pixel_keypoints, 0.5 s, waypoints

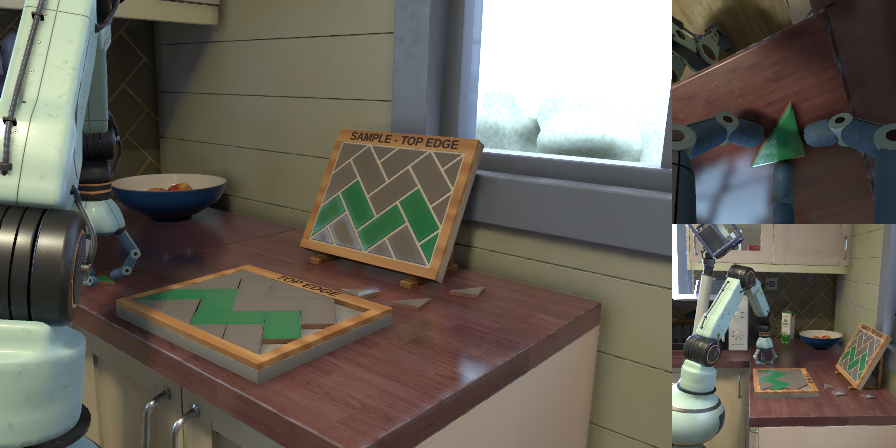R -421 101 1138, -2 98 22, 12 -21 97, 37, tips 0 -27 133, 23 13 133, -23 13 133. Base. Camera 359, 1 -98 -22

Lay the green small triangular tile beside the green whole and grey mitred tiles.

R260484500259588508270578492t500506500i493496499m507496500 B500500500
